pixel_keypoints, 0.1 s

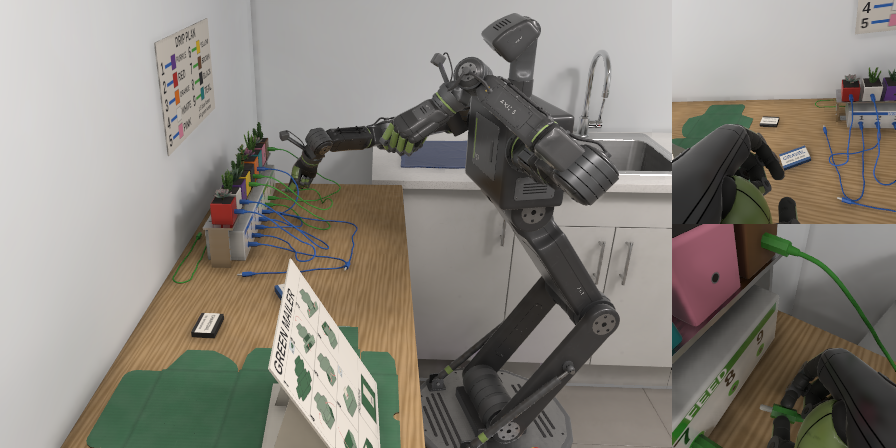R -149 -97 2014, -41 90 17, -6 -21 97, 1, tips 18 35 107, 19 57 107, 7 45 62, -10 43 56, -22 42 51. L 140 -157 1381, -17 67 73, 91 -17 37, 9, tips 17 -30 107, 18 -64 108, 6 -43 74, -10 -40 66, -21 -39 60. Base. Camera 764, -1 -91 -41

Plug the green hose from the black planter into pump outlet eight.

R464403500449455503449454499t501511494i502490495m500500500r500500500l501500500 L577325500568390499558392501t500500500i500500500m499500500r500500500l500500500 B500500500
